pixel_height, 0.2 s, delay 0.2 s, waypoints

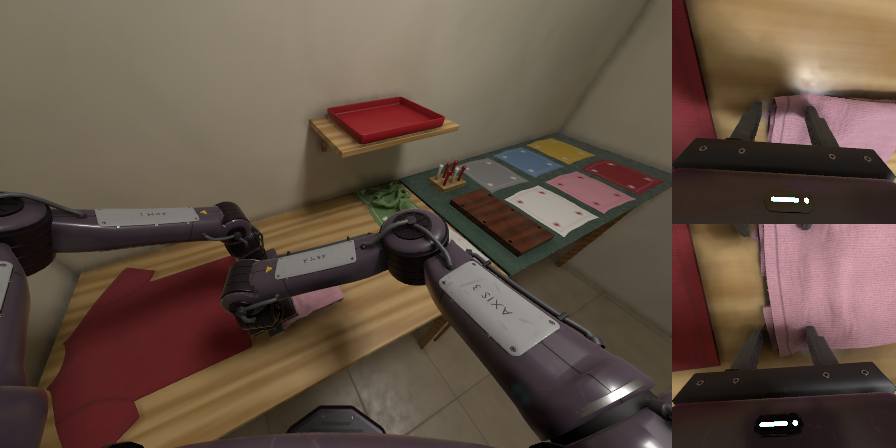R -152 625 249, -1 96 29, 90 -12 41, 56. L -204 627 366, 11 99 5, 90 -12 41, 56. Base. Head 0 45. Camera 644, 0 71 70, 100 0 0

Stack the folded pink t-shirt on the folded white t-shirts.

R280319015499500500490 L270282012500500500490 B500500500
